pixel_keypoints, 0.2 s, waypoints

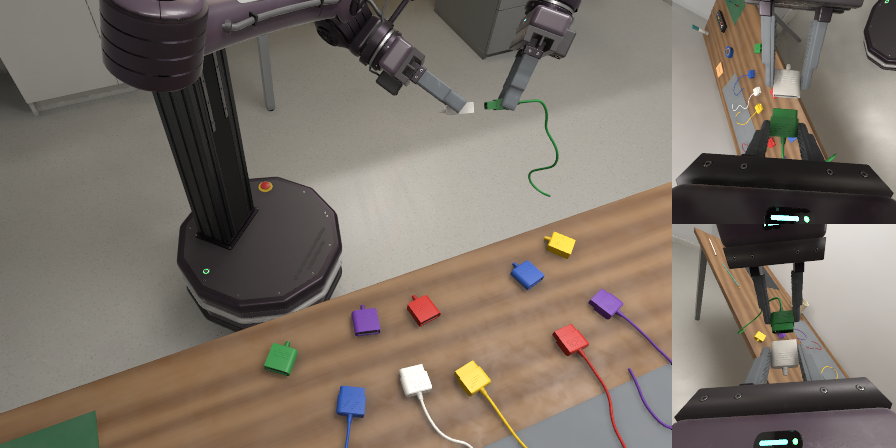R 176 -179 747, 80 60 1, -15 23 -96, 38. L 249 -179 735, -35 90 27, 16 -23 96, 38. Camera 710, 1 -62 -78

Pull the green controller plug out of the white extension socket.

R553245500617318477618318525 L707191500668315476671314525
